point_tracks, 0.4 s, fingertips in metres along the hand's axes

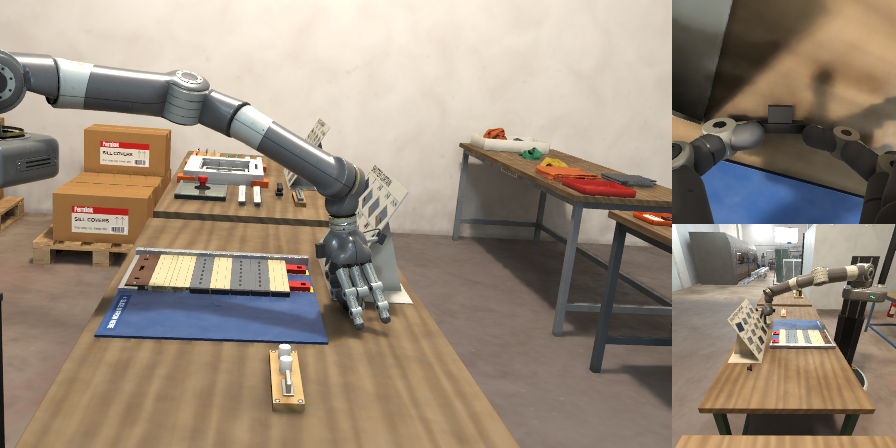R 27 178 1543, 6 97 24, 42 20 -89, 33, tips 0 -30 158, 30 114 166, 0 27 160, -30 115 165. Base. Camera 541, 9 -97 -23
0: (343.9, 252.1, 1.514)
1: (342.1, 301.2, 1.567)
2: (352.7, 308.5, 1.519)
3 thumb: (0.000, -0.030, 0.158)
4 index: (0.030, 0.114, 0.166)
5 middle: (0.000, 0.027, 0.160)
6 ring: (-0.030, 0.115, 0.165)
base: (0.000, 0.000, 0.000)

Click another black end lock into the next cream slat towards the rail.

0: (322.2, 228.6, 1.498)
1: (320.7, 279.6, 1.545)
2: (330.6, 284.1, 1.515)
3 thumb: (0.000, -0.028, 0.158)
4 index: (0.030, 0.113, 0.166)
5 middle: (0.000, 0.024, 0.159)
6 ring: (-0.030, 0.114, 0.165)
